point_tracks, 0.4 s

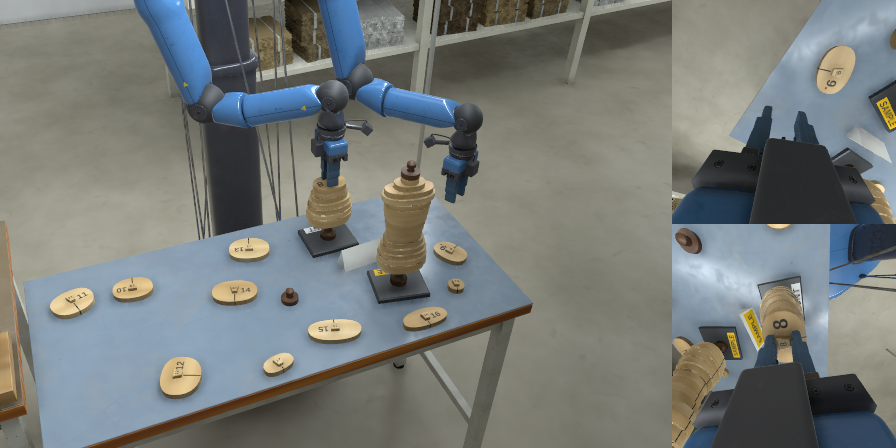R -15 -114 1713, -3 79 62, -40 -57 71, 24. L 312 -79 1813, -3 79 62, -64 46 -62, 34. Base. Camera 1166, 3 -79 -62
0: (330.1, 135.0, 1.639)
1: (332.4, 181.6, 1.698)
2: (325.4, 172.3, 1.729)
10: (460.4, 153.9, 1.739)
11: (448.5, 197.2, 1.796)
12: (459.4, 188.3, 1.830)
base: (0.000, 0.000, 0.000)

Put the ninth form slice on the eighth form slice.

0: (320.4, 131.3, 1.621)
1: (323.9, 179.6, 1.676)
2: (315.4, 168.1, 1.714)
10: (459.6, 166.5, 1.728)
11: (447.7, 209.6, 1.786)
12: (458.7, 200.4, 1.819)
